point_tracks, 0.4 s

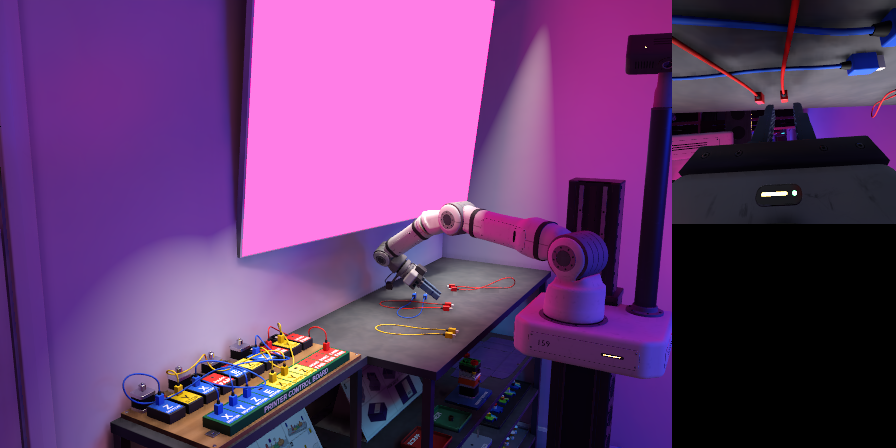R 347 244 2119, 77 62 -10, 27 -17 95, 25. Base. Camera 654, 0 -98 -18
0: (408.1, 271.5, 2.131)
1: (434.7, 295.2, 2.097)
2: (436.1, 291.6, 2.140)
base: (0.000, 0.000, 0.000)

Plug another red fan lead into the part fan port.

0: (411.1, 270.6, 2.128)
1: (436.7, 295.6, 2.096)
2: (438.0, 291.9, 2.139)
